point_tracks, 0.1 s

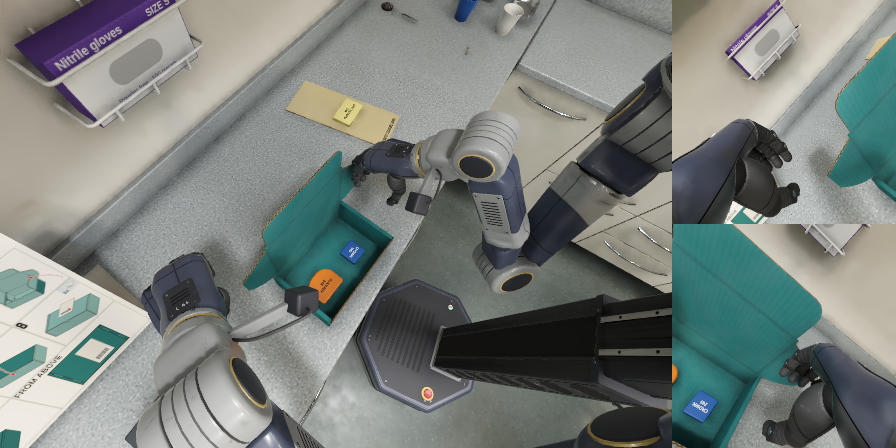R 77 -67 586, -6 41 91, -80 -56 20, 58, tips 15 10 125, 21 83 126, 4 83 125, -12 84 122, -27 86 109. L -177 92 430, -16 26 95, 57 81 -13, 27, tips 15 -26 124, 21 -68 125, 4 -68 125, -13 -69 122, -27 -71 109. Base. Camera 694, 6 -40 -91
0: (388.1, 150.4, 0.477)
1: (390.9, 199.8, 0.578)
2: (358.0, 178.2, 0.593)
3: (0.015, 0.010, 0.125)
4: (0.021, 0.083, 0.126)
5: (0.004, 0.083, 0.125)
6: (-0.012, 0.084, 0.122)
7: (-0.027, 0.086, 0.109)
10: (185.8, 280.0, 0.316)
11: (220.2, 300.7, 0.427)
12: (203.2, 273.3, 0.433)
13: (0.015, -0.026, 0.124)
14: (0.021, -0.068, 0.125)
15: (0.004, -0.068, 0.125)
16: (-0.013, -0.069, 0.122)
17: (-0.027, -0.071, 0.109)
base: (0.000, 0.000, 0.000)

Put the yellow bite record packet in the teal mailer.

0: (395.4, 122.0, 0.465)
1: (397.3, 177.3, 0.567)
2: (363.4, 155.9, 0.582)
10: (185.6, 280.2, 0.315)
11: (220.1, 301.0, 0.427)
12: (203.0, 273.6, 0.432)
14: (0.021, -0.067, 0.125)
